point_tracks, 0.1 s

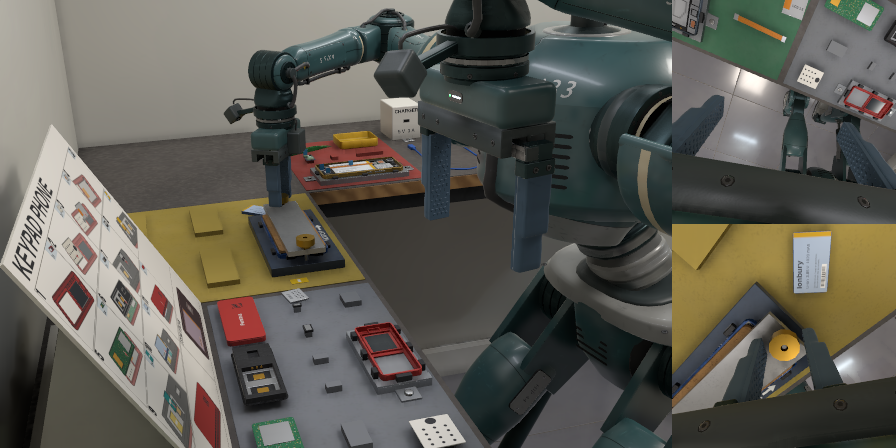R -94 -49 1291, 3 93 37, 29 -36 89, 36. L 112 2 606, 3 93 37, -42 -32 85, 110. Base. Camera 475, -3 -93 -37
0: (275.0, 124.3, 1.247)
1: (273.2, 199.6, 1.266)
2: (284.9, 188.7, 1.316)
10: (482.9, 73.5, 0.562)
11: (433.1, 201.5, 0.661)
12: (529.3, 255.1, 0.551)
base: (0.000, 0.000, 0.000)

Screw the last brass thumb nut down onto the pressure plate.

0: (275.0, 124.3, 1.247)
1: (275.3, 197.7, 1.275)
2: (283.0, 190.5, 1.307)
10: (482.9, 73.4, 0.562)
11: (433.1, 201.4, 0.661)
12: (529.2, 255.0, 0.551)
